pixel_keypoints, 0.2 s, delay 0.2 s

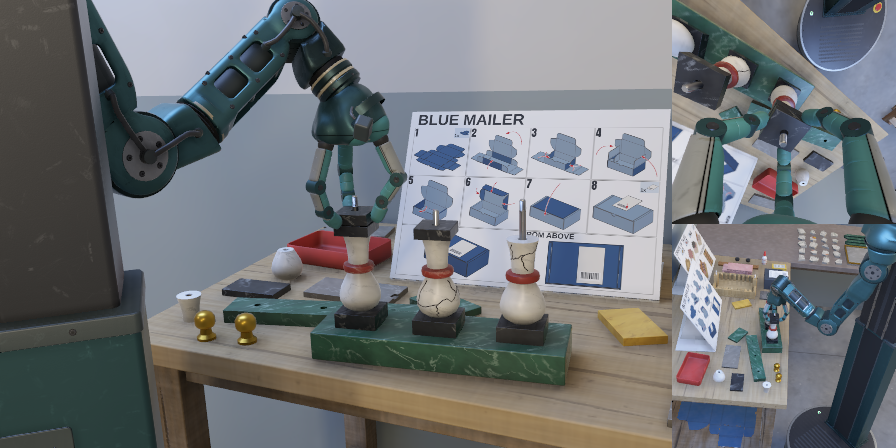R 25 -16 982, 7 96 26, -93 -3 36, 46, tips 0 -28 151, 28 16 152, -28 16 152. Base. Camera 428, -6 -97 -25

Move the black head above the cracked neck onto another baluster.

R512343501544484500492481502t500496500i502501500m498501500 B500500500
